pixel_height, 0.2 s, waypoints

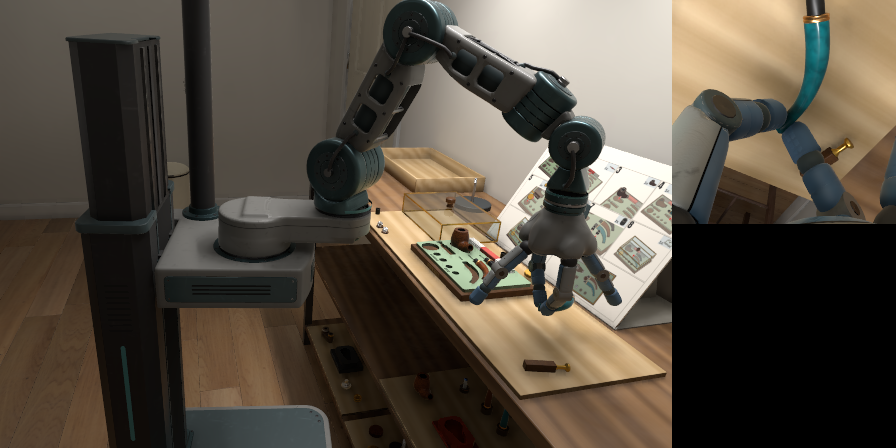R 363 400 715, 3 100 -1, 4 -1 -100, 3, tips 0 -11 157, 114 0 146, 0 12 157, -112 0 148. Base. Camera 474, 2 37 93, 100 -6 0

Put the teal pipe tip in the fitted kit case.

R520286077499465503497t500503499i500500500m500495497r500500500 B500500500
